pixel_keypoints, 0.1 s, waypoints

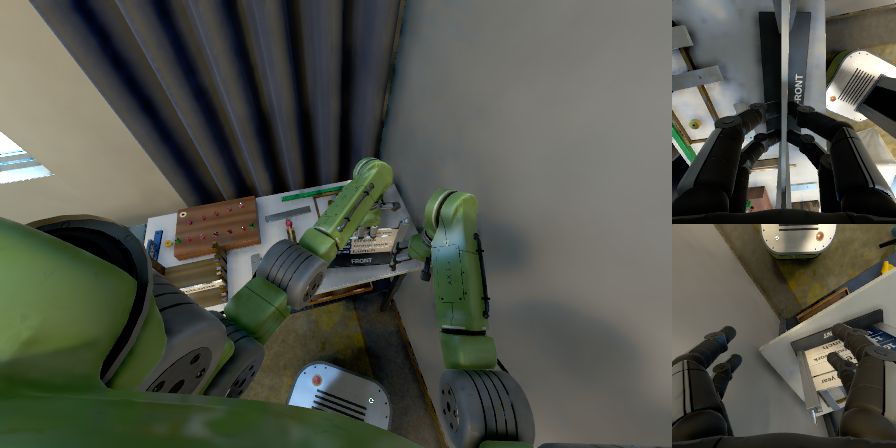R 215 115 714, 0 55 84, -95 -26 17, 104, tips 18 -60 147, 18 60 146, -18 60 146, -18 -60 146. L 89 23 855, 1 54 84, 5 84 -54, 0, tips 19 8 146, 18 -8 146, -18 -8 146, -18 8 146. Base. Camera 894, 0 -54 -84

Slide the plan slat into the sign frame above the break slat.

R593531500601572501558555499t500500500i500500500m500500500r500500500 L531477504527514504527506504t500501500i500499500m500499500r500501500 B500500500
